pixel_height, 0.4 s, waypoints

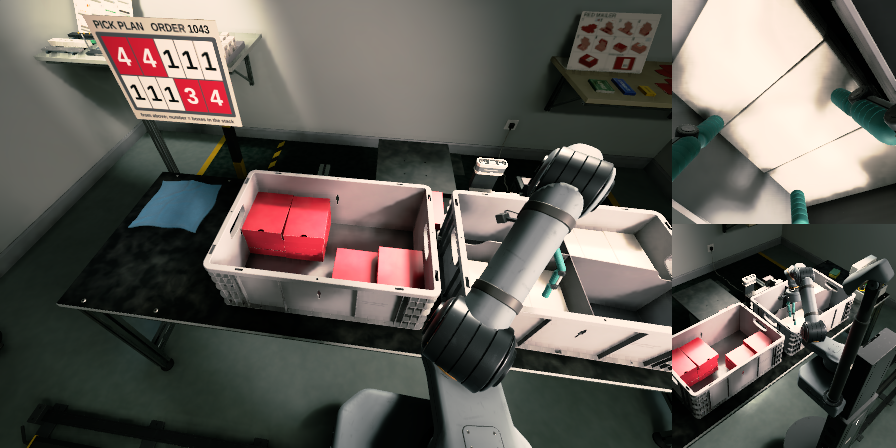R 476 708 415, -5 94 -33, 16 33 93, 119. Base. Head 10 49. Camera 871, 0 75 66, 100 0 0

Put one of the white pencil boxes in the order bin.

R511269162500500500501 B500500500
